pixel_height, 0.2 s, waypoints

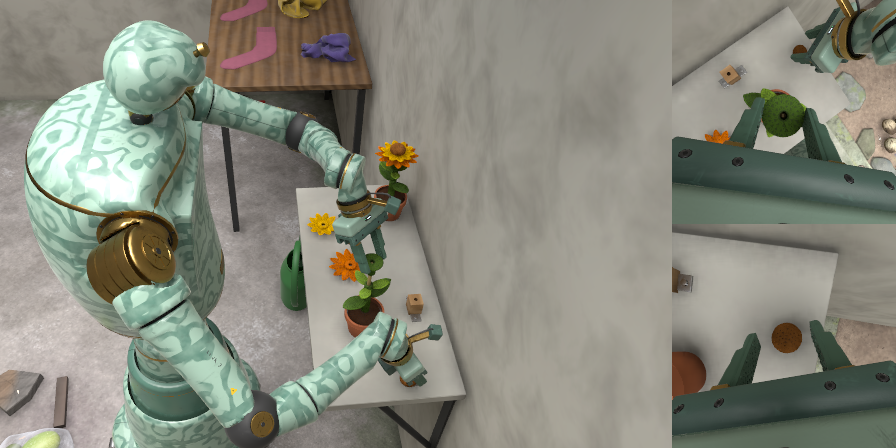R 216 1083 637, 39 90 21, 48 0 -88, 58. L 118 886 771, 33 90 -29, -66 -1 -75, 45. Base. Camera 1131, 3 71 70, 100 -5 0

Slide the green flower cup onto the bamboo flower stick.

R411367048 L370267220500500500494 B500500500
